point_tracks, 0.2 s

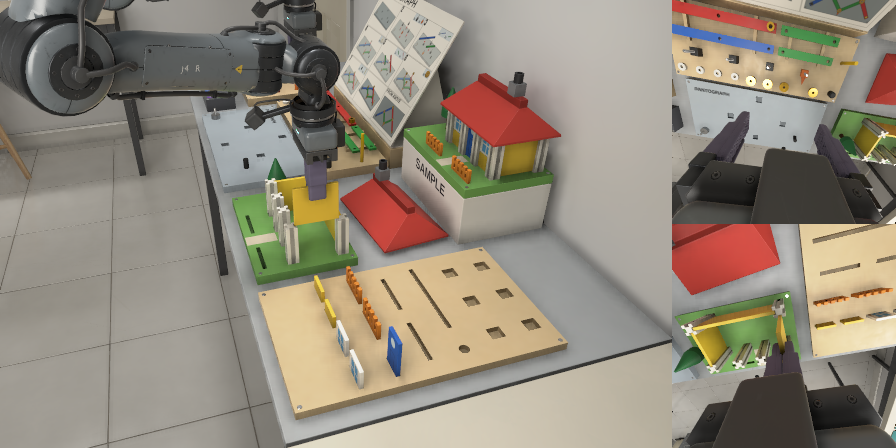R -32 -55 941, 2 83 55, 28 53 -80, 5. L -77 -348 1275, 1 83 55, 30 53 -80, 94. Base. Camera 611, -1 -83 -55
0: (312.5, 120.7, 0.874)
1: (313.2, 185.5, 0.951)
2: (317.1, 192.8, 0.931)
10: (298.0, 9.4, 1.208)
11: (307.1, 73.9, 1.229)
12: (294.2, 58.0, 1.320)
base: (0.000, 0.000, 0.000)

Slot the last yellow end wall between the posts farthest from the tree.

0: (313.0, 128.7, 0.881)
1: (313.5, 192.4, 0.958)
2: (317.4, 199.6, 0.938)
10: (298.0, 9.3, 1.208)
11: (307.1, 73.8, 1.229)
12: (294.2, 57.9, 1.320)
